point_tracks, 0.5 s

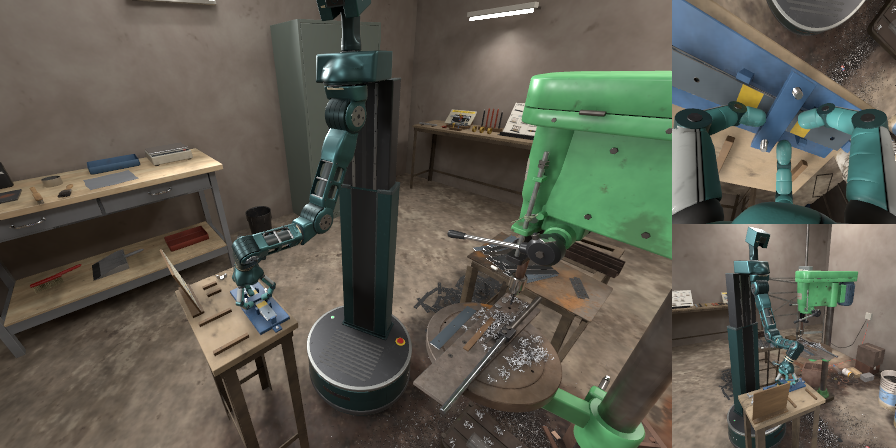R -265 256 1005, 13 88 45, 61 29 -74, 39, tips 0 -31 137, 23 13 136, -23 13 136. Base. Camera 1503, -4 -88 -47
0: (245.9, 270.6, 0.950)
1: (251.8, 295.7, 1.027)
2: (259.2, 304.2, 0.983)
3: (0.000, -0.031, 0.137)
4: (0.023, 0.013, 0.136)
5: (-0.023, 0.013, 0.136)
base: (0.000, 0.000, 0.000)

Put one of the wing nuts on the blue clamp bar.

0: (245.9, 270.3, 0.949)
1: (251.2, 294.8, 1.029)
2: (259.9, 304.7, 0.978)
3: (0.000, -0.033, 0.137)
4: (0.029, 0.016, 0.137)
5: (-0.029, 0.016, 0.137)
